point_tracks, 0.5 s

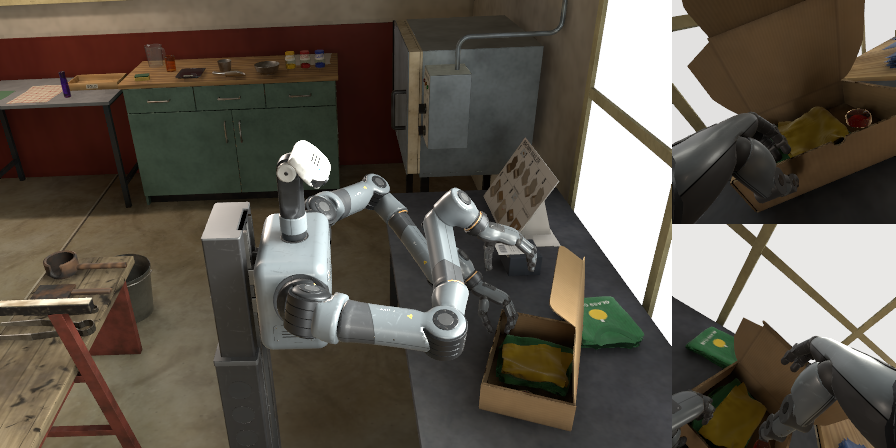R 440 99 1583, 26 86 44, 95 -15 -27, 85, tips 17 -4 124, 28 98 125, 6 97 124, -17 97 121. L 462 295 1768, 14 98 12, -92 9 39, 30, tips 17 -24 123, 26 -70 124, 6 -70 124, -15 -69 121. Base. Camera 1210, -4 -87 -48
0: (501.2, 221.2, 1.530)
1: (487.0, 264.4, 1.597)
2: (529.4, 258.9, 1.569)
3: (0.017, -0.004, 0.124)
4: (0.028, 0.098, 0.125)
5: (0.006, 0.097, 0.124)
6: (-0.017, 0.097, 0.121)
10: (492.7, 285.8, 1.754)
11: (488.7, 326.9, 1.778)
12: (506.5, 326.5, 1.758)
13: (0.017, -0.024, 0.123)
14: (0.026, -0.070, 0.124)
15: (0.006, -0.070, 0.124)
16: (-0.015, -0.069, 0.121)
base: (0.000, 0.000, 0.000)

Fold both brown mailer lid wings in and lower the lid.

0: (501.2, 221.2, 1.530)
1: (487.1, 264.4, 1.597)
2: (529.3, 258.9, 1.569)
3: (0.017, -0.004, 0.123)
4: (0.028, 0.097, 0.125)
5: (0.006, 0.098, 0.124)
10: (492.7, 285.7, 1.754)
11: (491.0, 326.8, 1.775)
12: (504.1, 326.5, 1.761)
13: (0.017, -0.030, 0.123)
14: (0.025, -0.065, 0.124)
15: (0.006, -0.060, 0.124)
16: (-0.013, -0.057, 0.120)
